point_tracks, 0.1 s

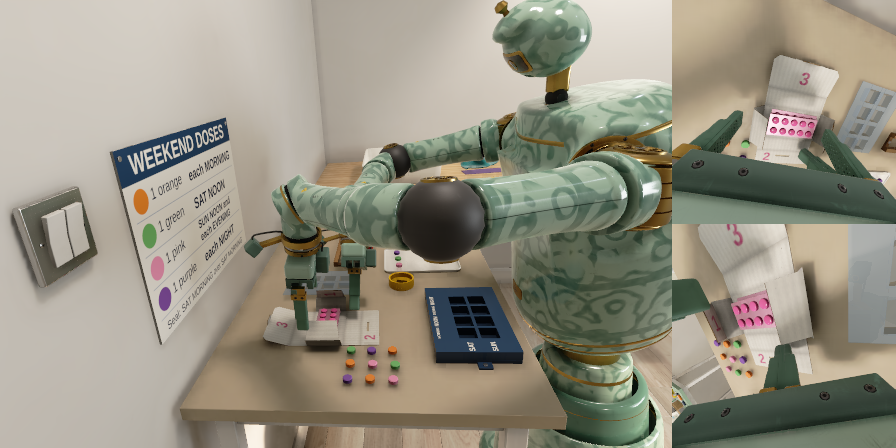R 39 166 871, -2 99 -16, 12 16 98, 0. L -54 145 790, 4 86 50, 8 -50 86, 110. Base. Camera 1283, -8 -94 -34
0: (354.0, 245.5, 0.890)
1: (353.2, 303.1, 0.861)
2: (353.9, 302.9, 0.880)
10: (301.6, 246.8, 0.729)
11: (310.8, 278.7, 0.845)
12: (301.5, 324.6, 0.734)
base: (0.000, 0.000, 0.000)

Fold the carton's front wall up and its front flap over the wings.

0: (354.3, 250.0, 0.905)
1: (354.3, 306.5, 0.868)
2: (355.0, 306.8, 0.887)
10: (300.3, 252.0, 0.734)
11: (311.2, 281.1, 0.852)
12: (302.2, 328.6, 0.742)
